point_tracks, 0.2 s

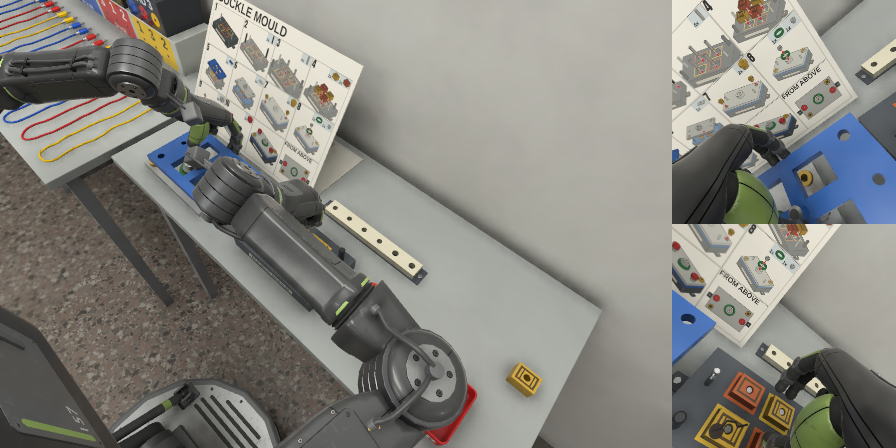R -78 4 660, -5 58 81, 67 -59 46, 41, tips 15 19 124, 23 75 125, 6 75 125, -10 40 66, -22 40 59. L -234 -134 734, -15 66 74, -66 49 -57, 65, tips 15 -7 125, 24 -87 125, 7 -87 125, -10 -43 56, -22 -42 51. Base. Camera 649, 4 -57 -82
0: (286.6, 179.0, 0.563)
1: (277.8, 235.9, 0.646)
2: (303.0, 215.3, 0.674)
3: (0.015, 0.019, 0.124)
4: (0.023, 0.075, 0.125)
5: (0.006, 0.075, 0.125)
6: (-0.010, 0.040, 0.066)
7: (-0.022, 0.040, 0.059)
10: (208.7, 98.6, 0.646)
11: (195.9, 162.7, 0.710)
12: (232.5, 146.0, 0.759)
13: (0.015, -0.007, 0.125)
14: (0.024, -0.087, 0.125)
15: (0.007, -0.087, 0.125)
16: (-0.010, -0.043, 0.056)
17: (-0.022, -0.042, 0.051)
base: (0.000, 0.000, 0.000)

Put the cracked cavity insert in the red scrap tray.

0: (287.1, 185.4, 0.575)
1: (278.0, 240.2, 0.658)
2: (302.7, 219.8, 0.686)
5: (0.006, 0.076, 0.125)
7: (-0.021, 0.040, 0.059)
10: (204.4, 94.4, 0.648)
11: (195.3, 157.3, 0.716)
12: (225.7, 143.7, 0.757)
13: (0.017, -0.037, 0.121)
14: (0.023, -0.070, 0.124)
15: (0.006, -0.071, 0.122)
17: (-0.021, -0.041, 0.051)
